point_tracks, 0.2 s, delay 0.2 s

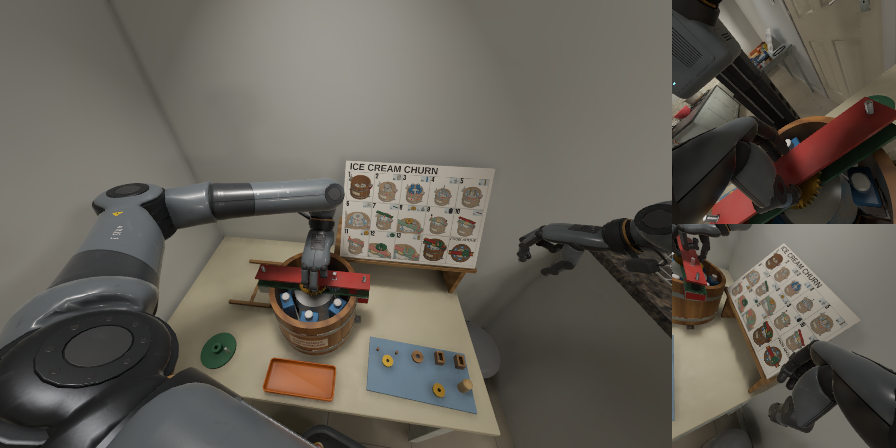R 470 91 525, 0 73 68, -47 -60 65, 30, tips 17 24 124, 26 70 124, 6 70 125, -13 40 67. L -61 140 606, -2 74 67, 10 -66 74, 42, tips 16 -17 123, 26 -75 125, 6 -76 124, -13 -42 56. Base. Camera 744, 0 -74 -67
0: (572.5, 224.4, 0.444)
1: (546.8, 269.5, 0.509)
2: (524.6, 254.3, 0.541)
3: (0.017, 0.024, 0.124)
4: (0.026, 0.070, 0.124)
5: (0.006, 0.070, 0.125)
6: (-0.013, 0.040, 0.067)
10: (309.9, 244.4, 0.526)
11: (314.3, 265.3, 0.629)
12: (310.2, 284.5, 0.583)
13: (0.016, -0.017, 0.123)
14: (0.026, -0.075, 0.125)
15: (0.006, -0.076, 0.124)
16: (-0.013, -0.042, 0.056)
base: (0.000, 0.000, 0.000)

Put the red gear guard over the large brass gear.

0: (573.0, 224.5, 0.443)
1: (547.3, 269.6, 0.508)
2: (524.9, 254.3, 0.541)
10: (309.9, 244.5, 0.526)
11: (314.5, 264.6, 0.631)
12: (310.1, 285.4, 0.581)
13: (0.016, -0.014, 0.124)
14: (0.026, -0.078, 0.125)
15: (0.006, -0.079, 0.125)
